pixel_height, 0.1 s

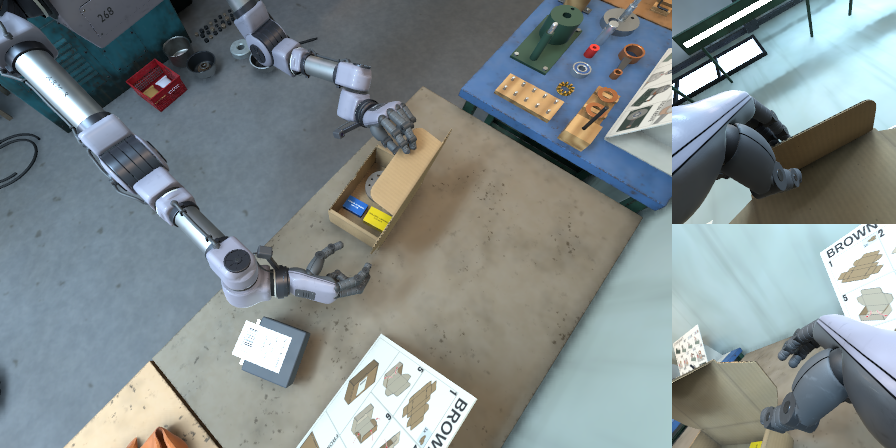R 1 628 160, 68 33 66, 72 -9 -69, 61, tips 15 9 124, 24 85 126, 5 85 125, -11 40 66, -27 38 60. L 120 571 382, 57 19 -80, -9 98 17, 28, tips 15 -25 125, 22 -68 126, 5 -68 126, -11 -40 66, -27 -38 59. Base. Camera 802, -5 93 35, 100 5 0

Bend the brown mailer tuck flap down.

R351256175500500500499t500500500i500501500m500500500r500500500l500500500 L404150231500500500491t500494500i499506500m500506500r500500500l500500500 B500500500
